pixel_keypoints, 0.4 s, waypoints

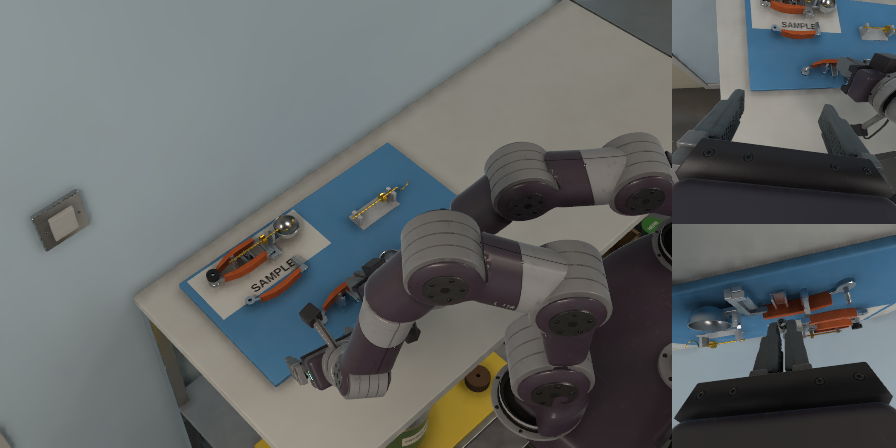R 38 103 1688, -46 -1 89, -76 52 -39, 10. L -21 199 1478, -26 -1 97, 88 -41 23, 94. Base. Camera 1446, -3 -63 -78

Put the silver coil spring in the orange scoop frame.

R554599507525586506515597508 L505704500 B500500500
